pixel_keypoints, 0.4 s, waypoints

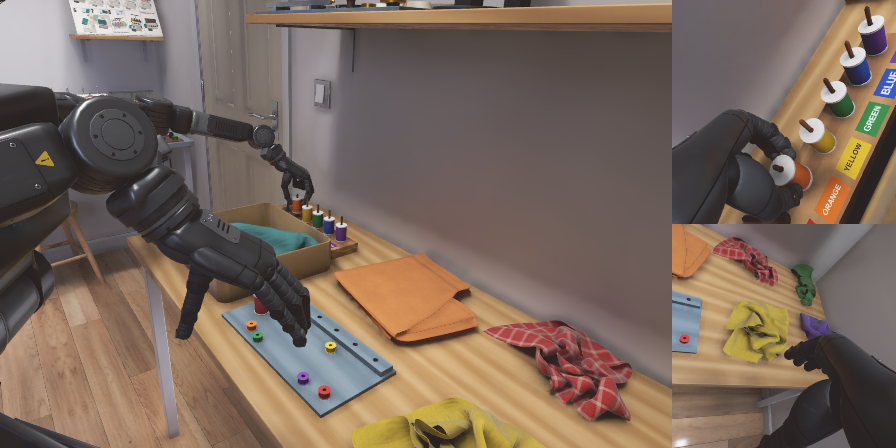R -100 108 485, -3 92 38, 99 -2 14, 96, tips 15 -12 123, 21 106 124, 4 106 125, -13 107 122, -28 104 102. L -120 -72 1418, -2 93 38, -100 2 -10, 25, tips 15 -26 124, 24 -65 125, 6 -66 126, -10 -41 59, -22 -41 53. Base. Camera 559, 3 -92 -38

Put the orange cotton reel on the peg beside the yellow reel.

R400495499 L460414503455469504466470503t502493499i499504499m500503499r500500501l501500501 B500500501
